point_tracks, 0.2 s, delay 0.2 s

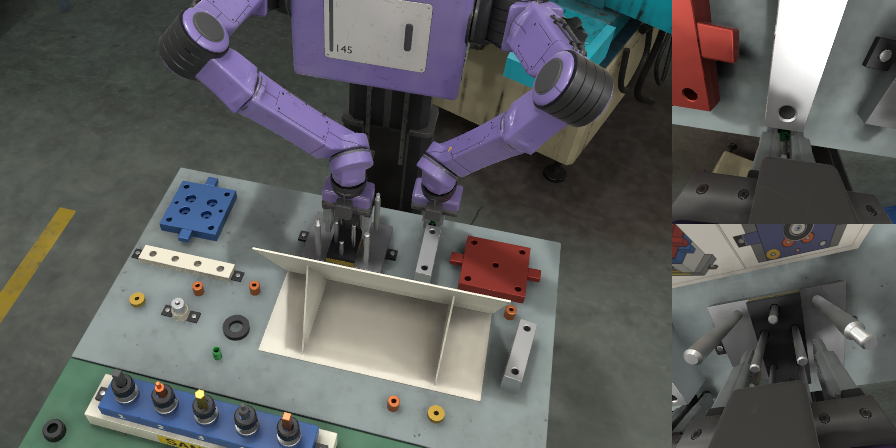R 24 7 1419, 0 64 77, -97 -19 16, 66. L 209 -5 1479, 4 51 86, -96 -20 17, 15. Base. Camera 1975, 0 -64 -77
0: (347.5, 186.5, 1.326)
1: (366.9, 230.2, 1.412)
2: (326.6, 222.1, 1.425)
10: (436.8, 190.0, 1.376)
11: (424.0, 219.2, 1.482)
12: (440.2, 222.5, 1.476)
base: (0.000, 0.000, 0.000)

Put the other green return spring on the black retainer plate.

0: (337.4, 163.0, 1.272)
1: (358.2, 209.9, 1.357)
2: (316.4, 201.7, 1.371)
10: (433.7, 177.6, 1.351)
11: (424.3, 208.9, 1.456)
12: (433.7, 210.8, 1.452)
